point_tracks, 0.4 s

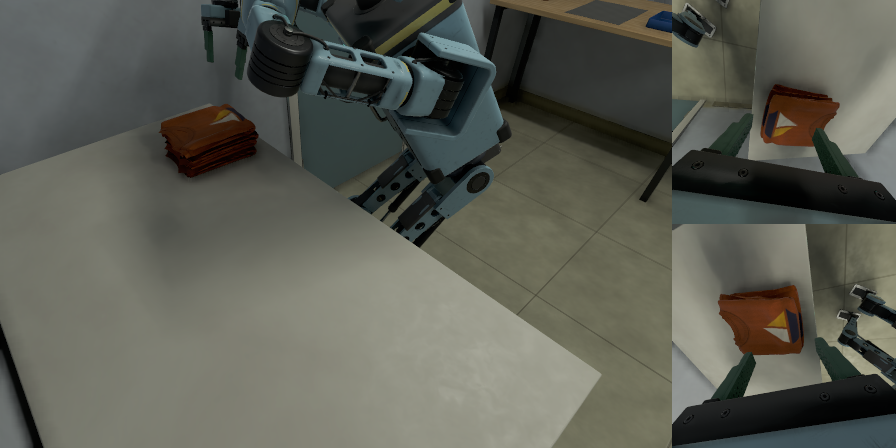R -288 -439 1096, -8 90 42, 73 -23 64, 83. L -196 -369 1018, -29 74 60, -73 23 -64, 83. Base. Camera 1443, 0 -74 -67
0: (224.4, 5.8, 1.046)
1: (207.6, 56.3, 1.063)
2: (242.8, 57.4, 1.129)
10: (264.4, 21.8, 0.946)
11: (236.4, 72.4, 0.985)
12: (272.4, 72.4, 1.051)
base: (0.000, 0.000, 0.000)

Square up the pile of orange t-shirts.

0: (225.5, -5.2, 1.017)
1: (206.1, 47.8, 1.037)
2: (249.2, 47.8, 1.105)
10: (264.4, 12.5, 0.903)
11: (233.6, 66.1, 0.947)
12: (278.7, 65.0, 1.016)
